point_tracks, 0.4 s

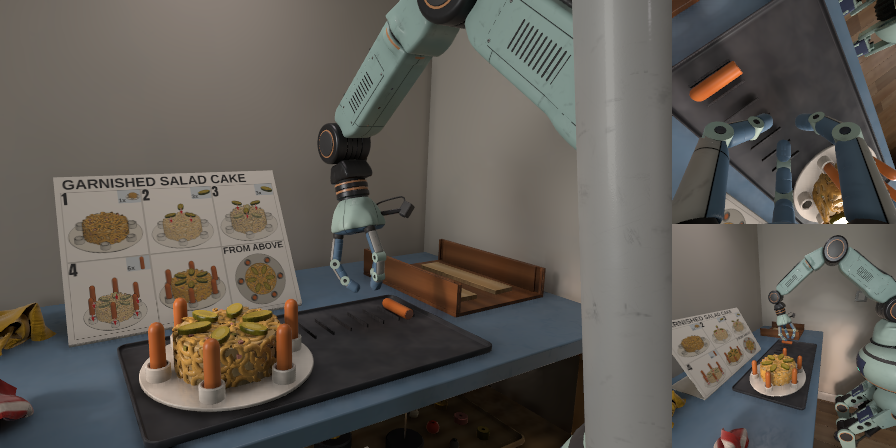R 57 102 863, 17 98 -7, -55 4 -83, 31, tips 0 -24 147, 20 12 146, -20 11 146. Base. Camera 352, 1 -98 -19
0: (355.5, 214.2, 0.871)
1: (374.2, 279.2, 0.884)
2: (359.9, 283.1, 0.842)
3: (0.000, -0.024, 0.147)
4: (0.020, 0.012, 0.146)
5: (-0.020, 0.011, 0.146)
base: (0.000, 0.000, 0.000)

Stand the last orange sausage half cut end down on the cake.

0: (364.1, 220.3, 0.964)
1: (388.3, 278.5, 0.948)
2: (375.9, 277.7, 0.905)
4: (0.021, 0.011, 0.146)
